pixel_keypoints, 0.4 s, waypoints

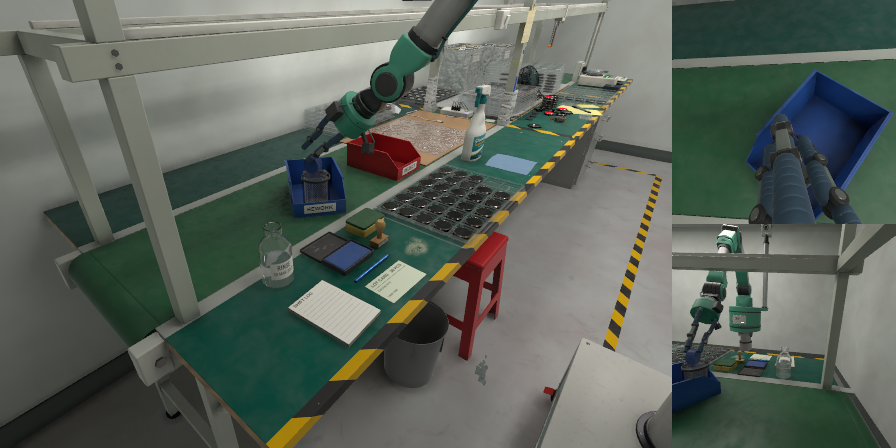R -67 -197 1006, -65 41 64, 9 -79 60, 31. Camera 521, -1 -85 -52

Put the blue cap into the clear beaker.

R502377523474421525476405520
